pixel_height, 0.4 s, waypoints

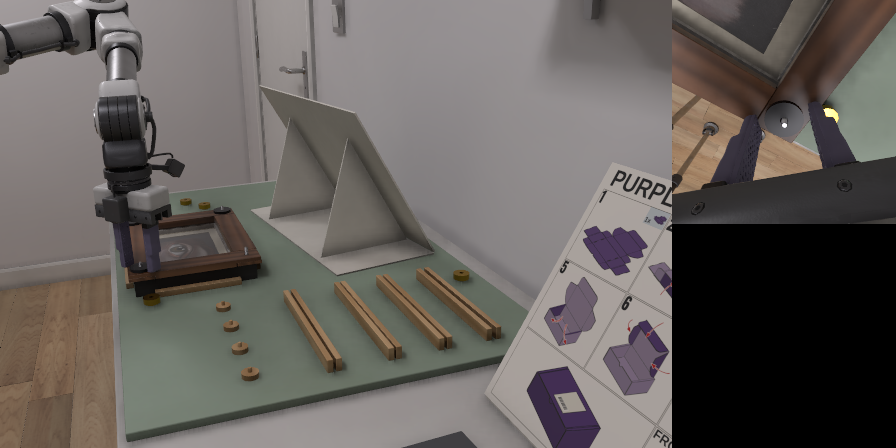R -321 389 1004, 0 100 0, 89 0 -45, 44. Base. Camera 456, -1 32 95, 100 4 0

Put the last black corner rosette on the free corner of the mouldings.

R137244093500500500510 B500500500
